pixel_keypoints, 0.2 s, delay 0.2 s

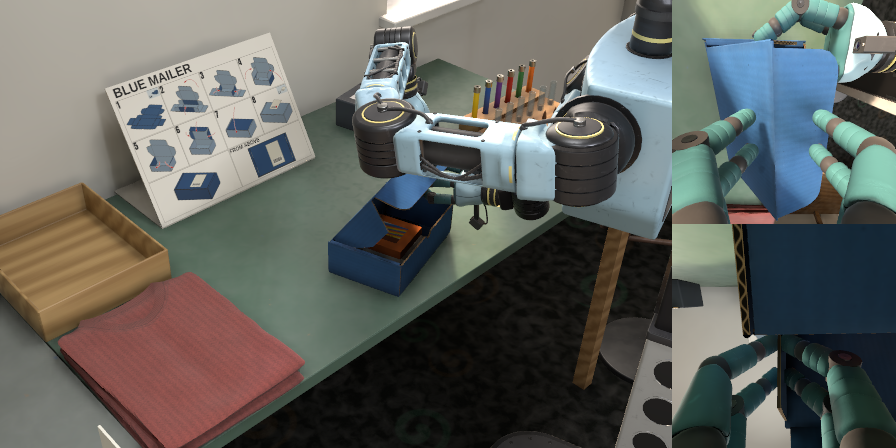R 174 -90 1669, -86 -18 49, -51 49 -71, 0, tips 19 -10 129, 19 3 129, -19 6 130, -19 -8 131. L 139 -119 1562, 16 85 49, 85 14 -51, 50, tips 18 33 131, 19 -33 131, -19 -33 131, -19 33 131. Base. Camera 1807, 0 -82 -58

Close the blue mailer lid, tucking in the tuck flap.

R642445501588428500583435500t500511495i500483491m500480488r500525484 L564328506590419506554412507t500500500i500500500m500500500r500500500 B500500500
